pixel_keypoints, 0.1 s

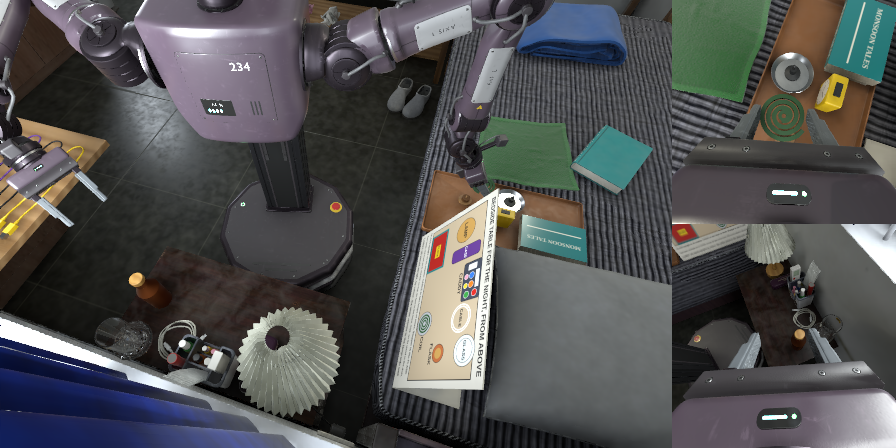R -535 -33 749, 57 73 38, -60 69 -41, 70. L 434 -119 1031, 59 44 68, -4 86 -52, 65. Base. Camera 973, -1 -51 -86

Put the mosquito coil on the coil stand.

R200409500268455500231497500 L643403511658453512654422507 B500500500
